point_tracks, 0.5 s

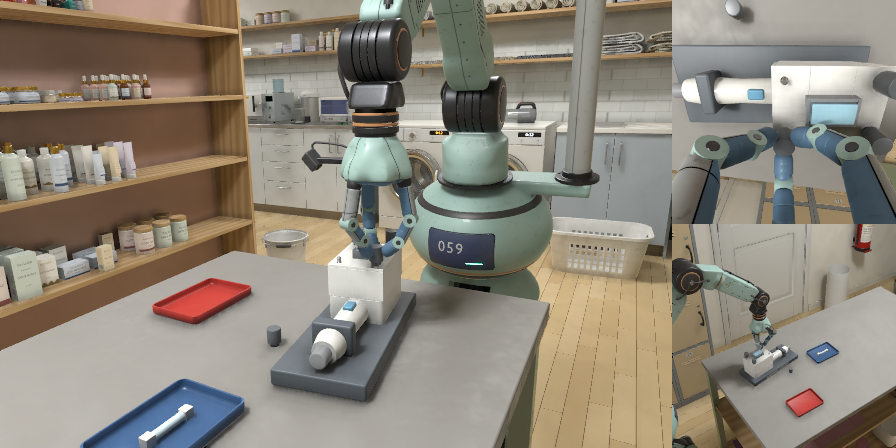R 54 30 698, 2 97 26, 76 -18 62, 15, tips 0 -15 146, 13 8 146, -14 8 145. Base. Camera 1145, -3 -97 -26
0: (374.6, 156.5, 0.667)
1: (365.5, 247.5, 0.687)
2: (383.9, 242.1, 0.708)
3: (0.000, -0.015, 0.146)
4: (0.013, 0.008, 0.146)
5: (-0.014, 0.008, 0.145)
base: (0.000, 0.000, 0.000)

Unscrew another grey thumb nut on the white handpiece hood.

0: (374.7, 155.6, 0.667)
1: (358.9, 245.4, 0.693)
2: (390.7, 242.6, 0.702)
3: (0.000, -0.021, 0.146)
4: (0.019, 0.011, 0.146)
5: (-0.017, 0.009, 0.145)
